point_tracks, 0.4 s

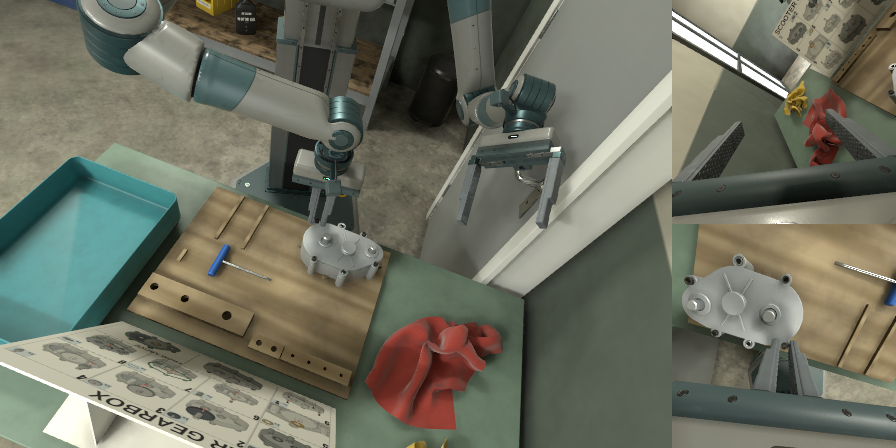R -39 -14 859, -18 58 79, -97 -23 -5, 15. L 282 -10 686, -34 90 -28, -68 -3 73, 128. Base. Camera 757, 18 -58 -79
0: (326.3, 179.7, 0.764)
1: (324.9, 218.5, 0.860)
2: (309.4, 214.8, 0.859)
10: (513.5, 157.9, 0.720)
11: (459.4, 216.3, 0.740)
12: (544.3, 218.2, 0.632)
base: (0.000, 0.000, 0.000)

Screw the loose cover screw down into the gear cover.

0: (325.8, 179.8, 0.764)
1: (321.4, 212.0, 0.869)
2: (312.1, 221.6, 0.849)
10: (513.5, 157.8, 0.720)
11: (459.4, 216.2, 0.740)
12: (544.2, 218.2, 0.632)
